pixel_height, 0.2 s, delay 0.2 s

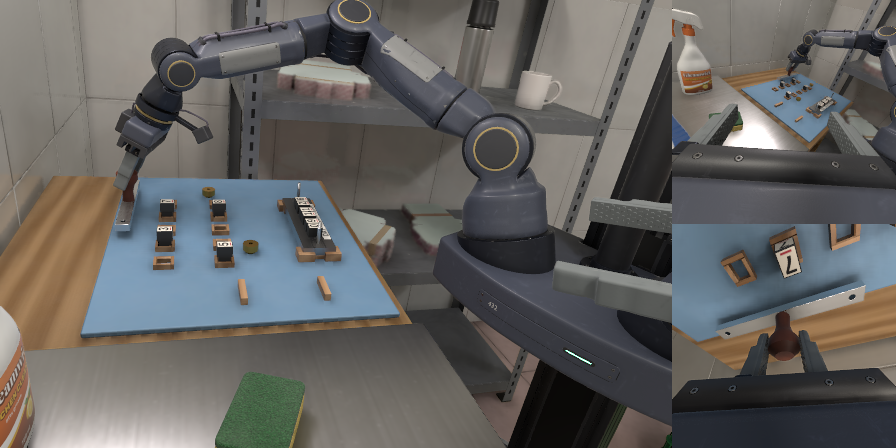R -333 340 827, -41 91 0, 0 0 -100, 35. L 221 154 348, -79 18 59, 57 -15 81, 110. Base. Camera 416, 5 42 91, 99 -12 0

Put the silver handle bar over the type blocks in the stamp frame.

R151160112500500500494 L590241262500500500500 B500500500
